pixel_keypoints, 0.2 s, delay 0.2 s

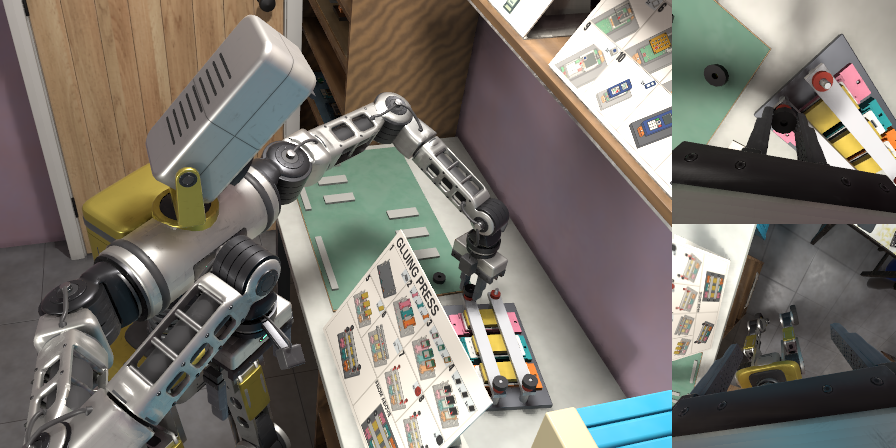R -113 207 957, -5 75 66, -60 51 -62, 110. L 296 143 1576, -5 75 66, 63 54 -56, 27. Base. Camera 1211, 5 -75 -66

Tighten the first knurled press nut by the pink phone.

R413641500 L643536499632605498634585501
